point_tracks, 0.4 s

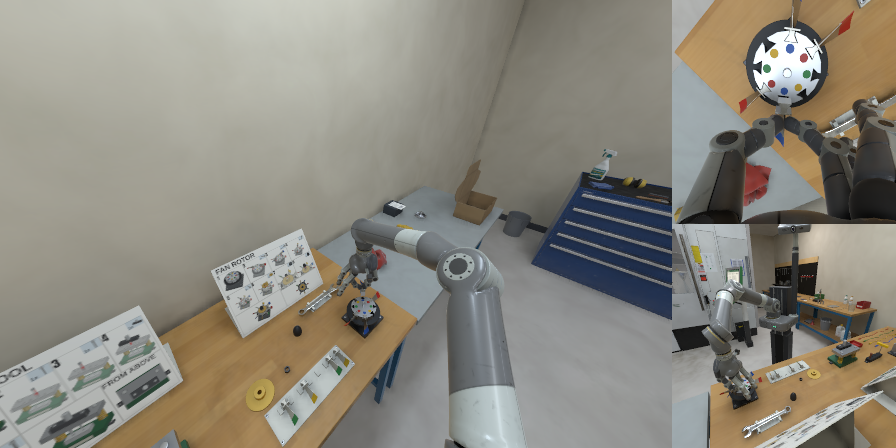R 109 259 967, 1 85 53, -100 6 -7, 0, tips 0 -12 175, 30 98 175, 0 9 177, -30 94 176. Base. Camera 878, 0 -84 -54
0: (362.2, 262.8, 0.904)
1: (363.1, 284.0, 0.968)
2: (358.5, 284.4, 0.967)
3: (0.000, -0.012, 0.175)
4: (0.030, 0.098, 0.175)
5: (0.000, 0.009, 0.177)
6: (-0.030, 0.094, 0.176)
base: (0.000, 0.000, 0.000)

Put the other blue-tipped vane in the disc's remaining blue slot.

0: (362.3, 265.2, 0.917)
1: (363.3, 285.9, 0.981)
2: (358.6, 286.3, 0.980)
3: (0.000, 0.003, 0.168)
4: (0.030, 0.097, 0.176)
5: (0.000, -0.014, 0.165)
